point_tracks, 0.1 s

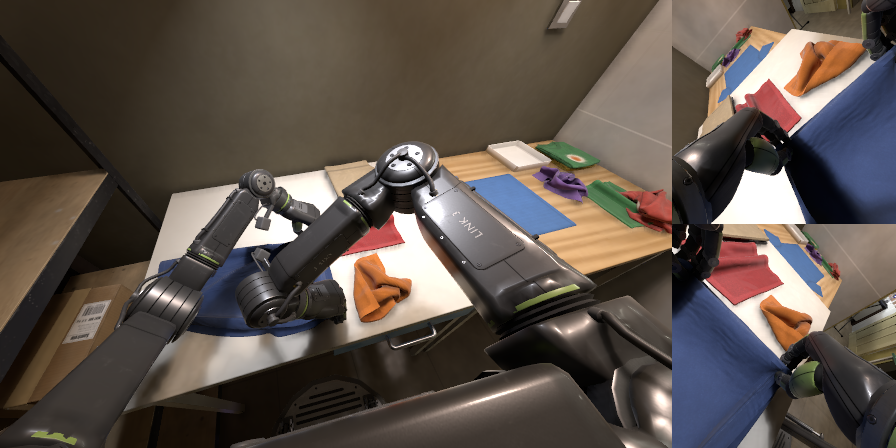R -27 198 527, 0 67 74, 88 -35 32, 1, tips 17 43 122, 21 60 126, 4 58 125, -13 53 122, -28 56 110. L -78 44 662, 0 67 74, -100 7 -7, 0, tips 17 -44 121, 21 -60 126, 3 -58 125, -13 -55 122, -27 -56 109. Base. Head -12 48. Camera 1383, 0 -67 -75
0: (321.2, 283.0, 0.438)
1: (319.6, 309.1, 0.524)
2: (327.6, 304.9, 0.531)
3: (0.017, 0.043, 0.122)
4: (0.021, 0.060, 0.126)
5: (0.004, 0.058, 0.125)
6: (-0.013, 0.053, 0.122)
7: (-0.028, 0.056, 0.110)
10: (304.5, 208.6, 0.573)
11: (305.0, 238.1, 0.661)
12: (311.9, 237.6, 0.663)
13: (0.017, -0.044, 0.121)
14: (0.021, -0.060, 0.126)
15: (0.003, -0.058, 0.125)
16: (-0.013, -0.055, 0.122)
17: (-0.027, -0.056, 0.109)
base: (0.000, 0.000, 0.000)
head: (-0.217, 0.839)

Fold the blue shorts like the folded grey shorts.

0: (316.6, 278.5, 0.420)
1: (316.0, 306.3, 0.506)
2: (323.9, 302.1, 0.512)
3: (0.019, 0.064, 0.112)
4: (0.020, 0.043, 0.119)
5: (0.005, 0.050, 0.122)
7: (-0.028, 0.055, 0.110)
10: (299.3, 203.1, 0.556)
11: (300.6, 234.2, 0.644)
12: (307.6, 233.6, 0.645)
13: (0.018, -0.064, 0.112)
14: (0.020, -0.043, 0.119)
15: (0.004, -0.051, 0.122)
16: (-0.013, -0.053, 0.122)
